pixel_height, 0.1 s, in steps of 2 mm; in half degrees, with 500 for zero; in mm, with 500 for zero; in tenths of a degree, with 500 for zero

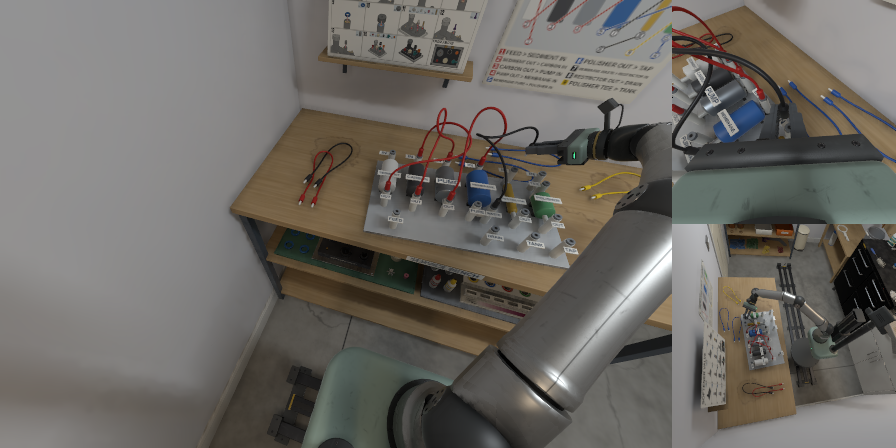R 545 462 600, -54 56 63, 76 0 65, 13. Base. Camera 1422, 0 80 59, 100 0 0

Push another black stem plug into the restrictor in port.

R527153469503499501487 B500500500
